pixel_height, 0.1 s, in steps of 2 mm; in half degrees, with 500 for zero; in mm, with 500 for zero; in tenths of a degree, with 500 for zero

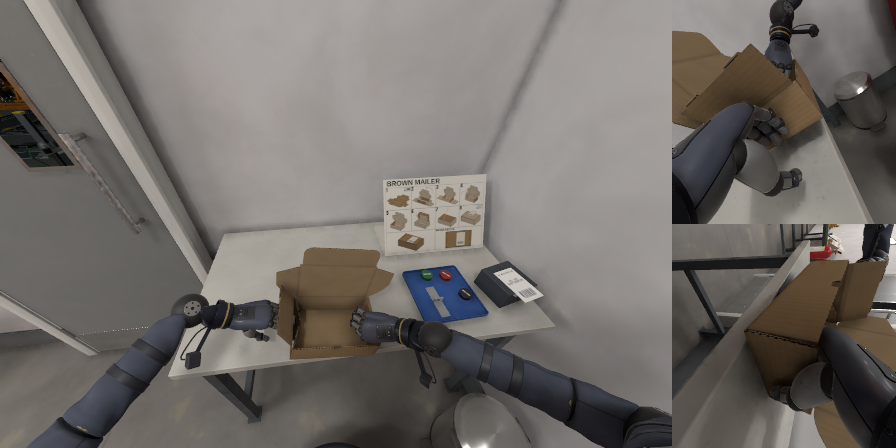R 87 649 331, -17 67 72, -98 -6 -19, 15, tips 12 28 126, 21 57 123, 4 60 124, -13 60 121, -28 61 109. L -164 620 279, 31 95 6, -93 32 -16, 46, tips 15 -18 124, 22 -82 126, 4 -76 126, -13 -80 122, -27 -78 109. Base. Camera 1455, 0 64 77, 100 0 0

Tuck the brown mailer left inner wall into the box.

R362320402501502499485t505527492i500499499m500500500r500500500l500499500 L276332419500502503506t500498500i500501500m501484500r501505500l500502500 B500500500
